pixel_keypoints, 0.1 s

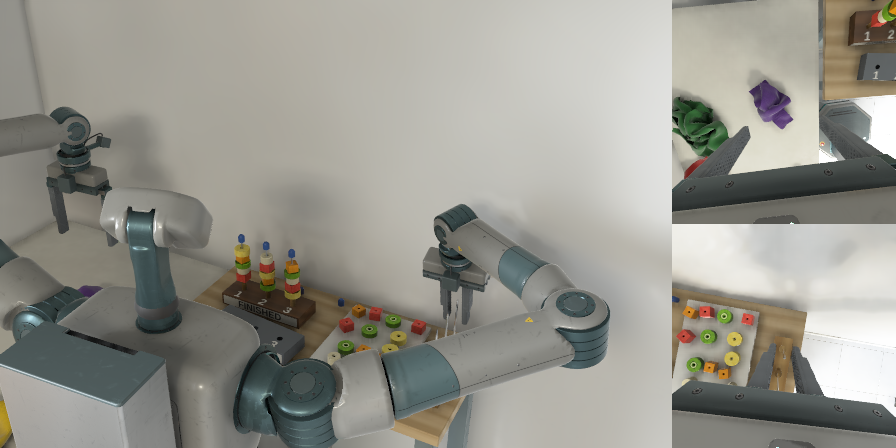R 257 193 1621, 11 73 68, 90 22 -38, 29. L -562 21 1719, -1 87 49, 92 20 -35, 128. Base. Camera 1090, 1 -87 -49

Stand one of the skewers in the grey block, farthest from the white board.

R619590507 L244441500279523500227503500 B500500500
